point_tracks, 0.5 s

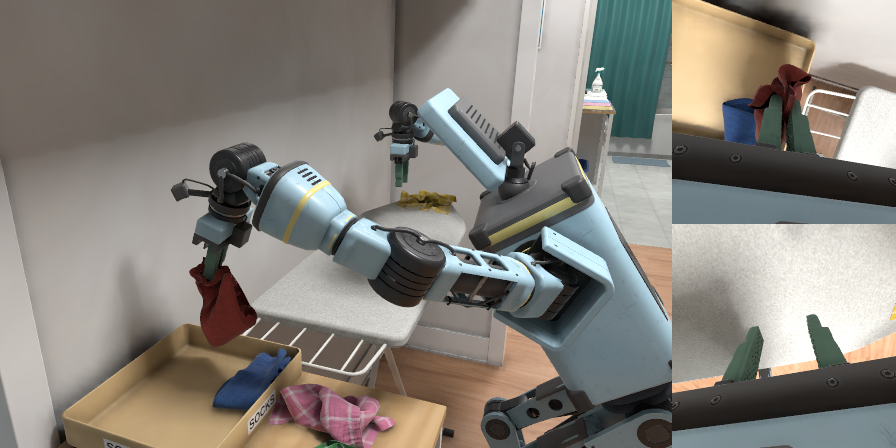R 205 -134 1693, 1 95 32, 38 -30 87, 49. L -220 82 968, -31 83 46, 33 -36 87, 7. Base. Camera 1466, -1 -95 -33
0: (401.8, 141.5, 1.655)
1: (397.6, 182.5, 1.663)
2: (403.7, 177.4, 1.723)
10: (225.9, 212.4, 0.913)
11: (215.4, 266.0, 0.980)
12: (207.4, 272.6, 0.956)
base: (0.000, 0.000, 0.000)

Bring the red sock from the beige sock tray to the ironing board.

0: (401.8, 141.5, 1.654)
1: (397.6, 182.4, 1.663)
2: (403.7, 177.3, 1.723)
10: (248.0, 185.0, 0.898)
11: (235.3, 238.2, 0.970)
12: (229.6, 243.4, 0.953)
